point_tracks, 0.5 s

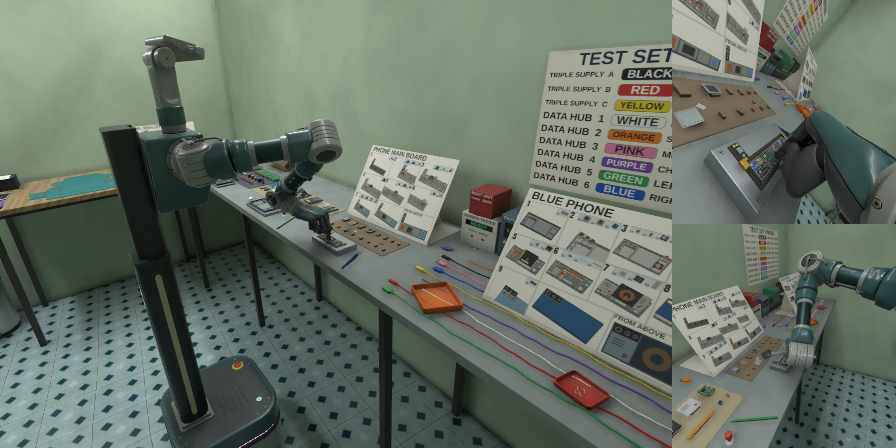R -28 45 1257, 41 90 16, 77 -25 -59, 0, tips 21 44 80, 17 47 124, 6 43 75, -10 40 66, -22 38 60. Base. Camera 565, -5 -92 -39
0: (311.7, 204.3, 1.238)
1: (324.4, 236.9, 1.263)
2: (328.9, 235.6, 1.251)
3: (0.021, 0.044, 0.080)
4: (0.017, 0.047, 0.124)
5: (0.006, 0.043, 0.075)
6: (-0.010, 0.040, 0.066)
7: (-0.022, 0.038, 0.060)
base: (0.000, 0.000, 0.000)

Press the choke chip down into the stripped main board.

0: (311.8, 202.8, 1.236)
1: (324.6, 235.5, 1.261)
2: (329.0, 234.1, 1.249)
4: (0.017, 0.048, 0.124)
5: (0.006, 0.044, 0.075)
7: (-0.022, 0.039, 0.060)
